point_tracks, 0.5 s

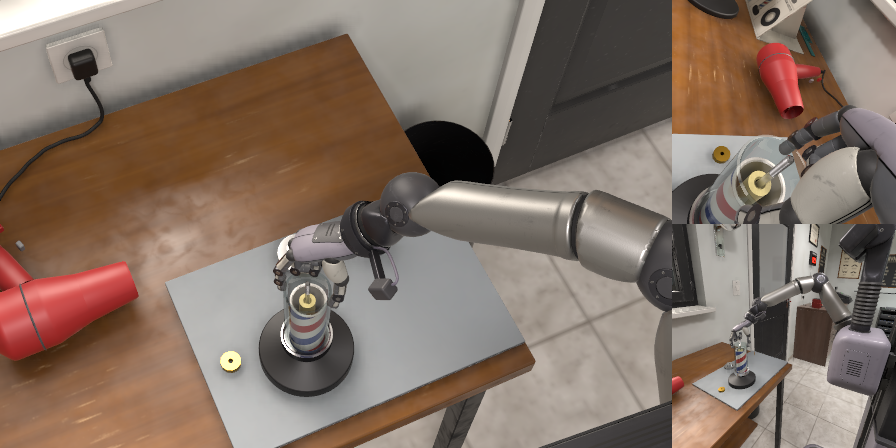R -33 81 1295, -11 69 72, -95 -28 13, 35, tips 14 8 105, 13 72 105, 6 38 53, -8 36 47. Base. Camera 1367, 3 -49 -87
0: (317.8, 221.6, 1.209)
1: (329.5, 297.2, 1.292)
2: (286.5, 284.0, 1.298)
3: (0.014, 0.008, 0.105)
4: (0.013, 0.072, 0.105)
5: (0.006, 0.038, 0.053)
6: (-0.008, 0.036, 0.047)
base: (0.000, 0.000, 0.000)

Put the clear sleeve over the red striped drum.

0: (317.4, 227.2, 1.220)
1: (323.0, 300.0, 1.303)
2: (292.4, 290.5, 1.308)
3: (0.014, 0.020, 0.104)
4: (0.013, 0.060, 0.104)
